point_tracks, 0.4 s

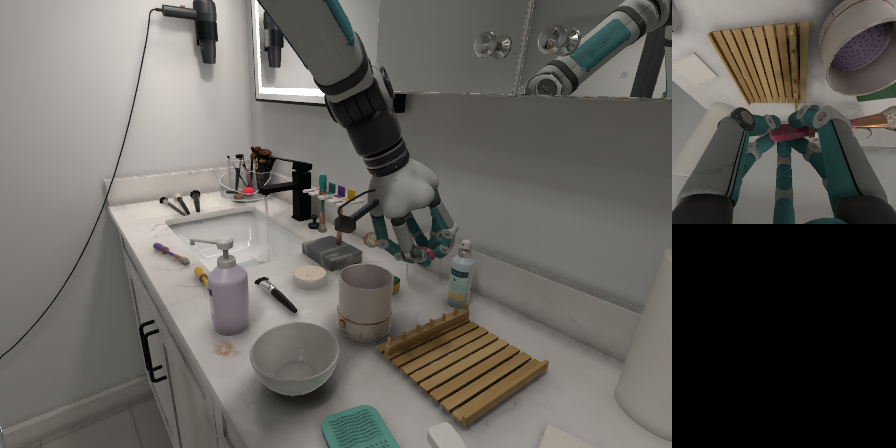R 139 39 568, 44 80 42, 37 -58 72, 16, tips 0 -21 146, 23 -9 146, 7 14 144, -6 8 146, -19 -6 145. Base. Camera 415, 2 -94 -34
0: (396.9, 182.6, 0.517)
1: (423.5, 255.8, 0.555)
2: (428.0, 241.1, 0.580)
3: (0.000, -0.021, 0.146)
4: (0.023, -0.009, 0.146)
5: (0.007, 0.014, 0.144)
6: (-0.006, 0.008, 0.146)
7: (-0.019, -0.006, 0.145)
base: (0.000, 0.000, 0.000)

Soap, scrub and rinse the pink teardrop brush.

0: (381.8, 180.9, 0.525)
1: (410.5, 247.5, 0.573)
2: (411.8, 239.2, 0.588)
3: (-0.001, -0.010, 0.140)
4: (0.012, 0.004, 0.138)
5: (0.012, 0.004, 0.141)
6: (-0.004, -0.008, 0.136)
7: (-0.008, -0.007, 0.140)
